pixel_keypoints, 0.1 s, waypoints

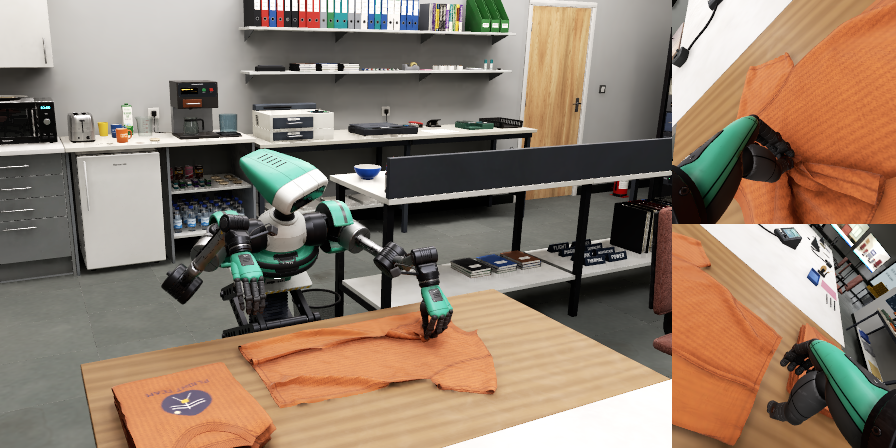R -216 210 1700, 0 97 26, 42 23 -87, 57, tips 15 11 124, 21 83 125, 4 83 125, -12 83 122, -28 85 110. L 264 313 1851, -9 89 45, -41 -45 80, 0, tips 15 -40 124, 23 -52 126, 5 -51 127, -13 -47 122, -27 -49 110. Base. Camera 819, 1 -97 -26

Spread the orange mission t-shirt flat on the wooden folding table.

R416554499413611498422625502t500500500i500500500m500500500r500500500l500500500 L597609501587657502593666498t505463479i496521489m500514492r500499500l500500500 B501500500
